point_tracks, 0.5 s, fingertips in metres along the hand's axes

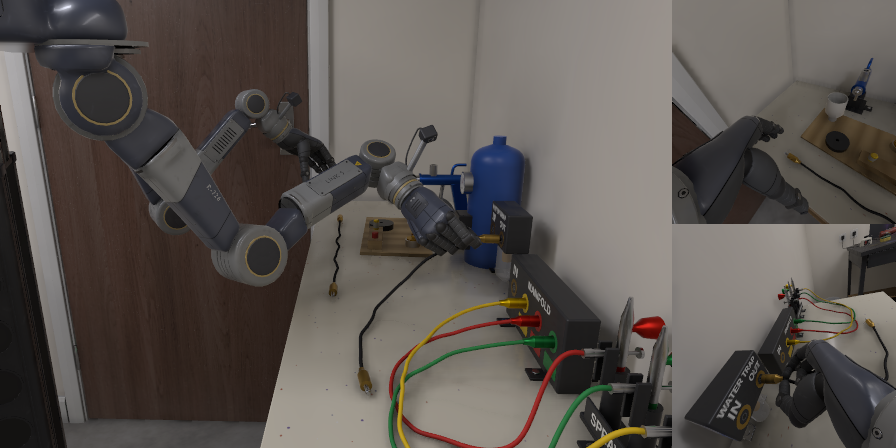R 237 33 863, 80 59 11, -8 29 -95, 0, tips 17 40 106, 18 57 108, 7 44 63, -10 42 56, -22 42 51. L -35 -113 1261, 37 93 -3, -62 23 -75, 96, tips 15 12 123, 21 -106 124, 4 -106 125, -13 -107 122, -28 -104 102. Base. Camera 1179, 0 -96 -29
0: (421.2, 200.0, 0.850)
1: (476.8, 240.9, 0.873)
2: (478.9, 244.9, 0.854)
3 thumb: (0.017, 0.040, 0.106)
4 index: (0.018, 0.057, 0.108)
5 middle: (0.007, 0.044, 0.063)
6 ring: (-0.010, 0.042, 0.056)
7 little: (-0.022, 0.042, 0.051)
10: (302.3, 130.8, 1.264)
11: (304.9, 180.5, 1.217)
12: (335.5, 172.8, 1.304)
13 thumb: (0.015, 0.012, 0.123)
14 index: (0.021, -0.106, 0.124)
15 middle: (0.004, -0.106, 0.125)
16 ring: (-0.013, -0.107, 0.122)
17 little: (-0.028, -0.104, 0.102)
base: (0.000, 0.000, 0.000)

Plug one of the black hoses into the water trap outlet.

0: (427.4, 198.6, 0.852)
1: (483.0, 238.9, 0.875)
2: (485.4, 242.8, 0.856)
3 thumb: (0.022, 0.066, 0.082)
4 index: (0.027, 0.025, 0.081)
7 little: (-0.021, 0.041, 0.052)
10: (302.6, 131.0, 1.264)
11: (305.2, 180.7, 1.218)
12: (335.8, 173.0, 1.305)
